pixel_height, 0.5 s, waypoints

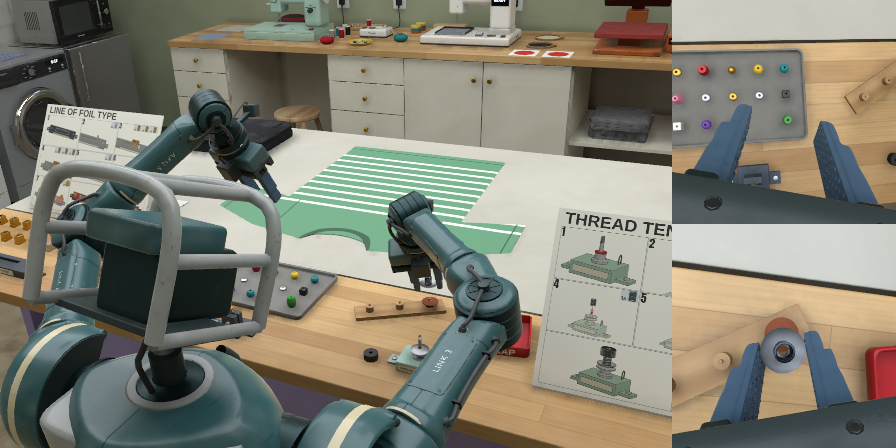R 139 694 1169, 19 90 38, 98 -15 -13, 32. L -167 507 1221, 32 88 36, 75 0 -66, 50. Base. Camera 764, -2 43 90, 100 6 0

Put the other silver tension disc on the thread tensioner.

R420311097499508500498 L263191257
